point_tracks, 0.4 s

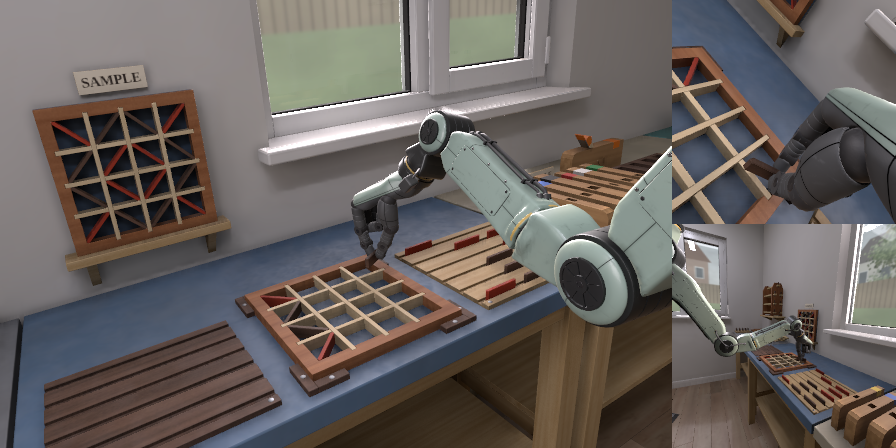R 76 48 918, 3 92 39, -78 -22 59, 0, tips 19 47 148, 22 67 150, 8 54 76, -13 51 67. Base. Camera 449, -9 -93 -37
0: (375.1, 188.6, 0.871)
1: (379.4, 249.5, 0.912)
2: (370.7, 246.9, 0.924)
3: (0.019, 0.047, 0.148)
4: (0.022, 0.067, 0.150)
5: (0.008, 0.054, 0.076)
6: (-0.013, 0.051, 0.067)
base: (0.000, 0.000, 0.000)

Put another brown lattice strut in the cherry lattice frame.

0: (327.7, 200.2, 0.852)
1: (334.1, 262.0, 0.892)
2: (324.7, 260.0, 0.901)
3: (0.021, 0.058, 0.144)
4: (0.024, 0.055, 0.146)
5: (0.008, 0.054, 0.075)
6: (-0.013, 0.051, 0.068)
